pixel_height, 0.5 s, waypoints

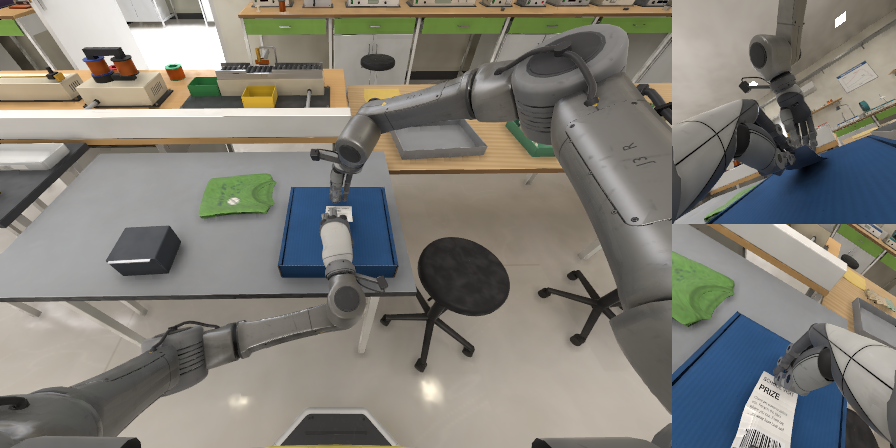R -1 525 558, -14 96 -22, -1 22 97, 0, tips 18 46 134, 25 58 135, 7 54 135, -12 55 131. L 8 515 459, -3 50 87, 19 86 -48, 0, tips 17 -41 134, 26 -52 135, 6 -57 135, -11 -51 131. Base. Head 0 49. Camera 623, 0 75 66, 100 0 0

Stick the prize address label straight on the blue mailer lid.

R335202087507500499500t500502499i500498499m499500500r500500500 L338225094492501499500t503491497i498506497m500502499 B500500500
